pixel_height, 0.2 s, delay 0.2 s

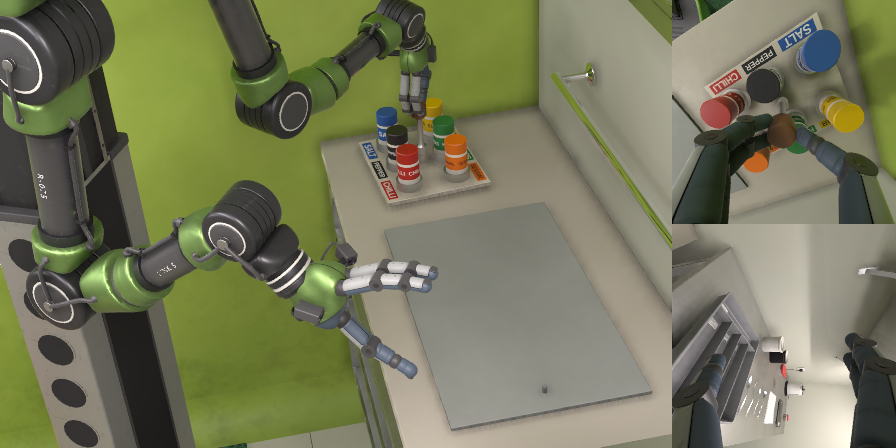R 4 841 1000, 91 20 -36, 19 -98 -8, 126, tips 0 -75 146, 12 74 147, -12 74 147. L 56 1099 1994, 0 100 0, 38 0 92, 22, tips 0 20 143, 12 -20 146, -12 -20 145. Base. Camera 1246, -6 57 82, 99 10 0

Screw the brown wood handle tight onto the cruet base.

R412323405500500500500i500500500m500500500 L416103147499410500501t500500499i500499500m500499500 B500500500
